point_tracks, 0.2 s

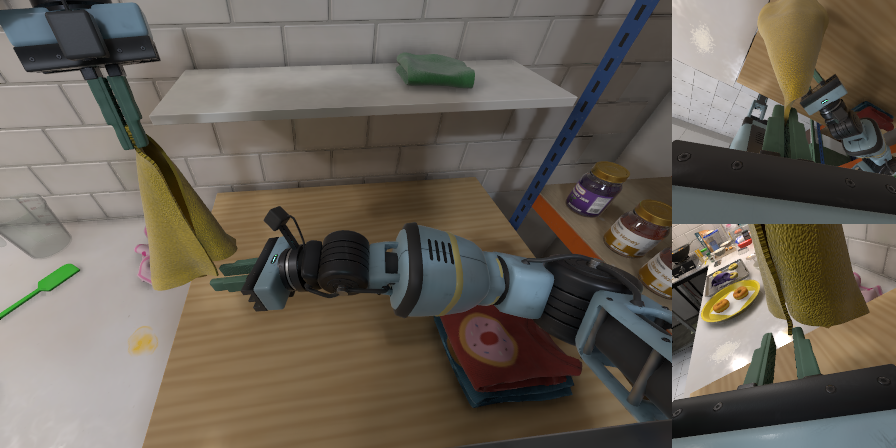R -182 86 478, -93 15 33, 17 -61 77, 21. L -235 -101 341, 13 88 46, 91 -29 30, 3. Base. Head -6 45. Camera 1394, 0 -71 -70
0: (288.2, 268.5, 0.439)
1: (217.2, 285.7, 0.462)
2: (228.9, 266.8, 0.494)
10: (76.5, 10.7, 0.285)
11: (142.7, 134.2, 0.344)
12: (120.8, 138.2, 0.337)
base: (0.000, 0.000, 0.000)
head: (-0.101, 0.779)

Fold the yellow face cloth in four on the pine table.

0: (286.0, 268.6, 0.440)
1: (215.2, 285.7, 0.463)
2: (227.0, 266.8, 0.495)
10: (76.6, 10.6, 0.285)
11: (141.4, 134.3, 0.344)
12: (122.1, 137.8, 0.338)
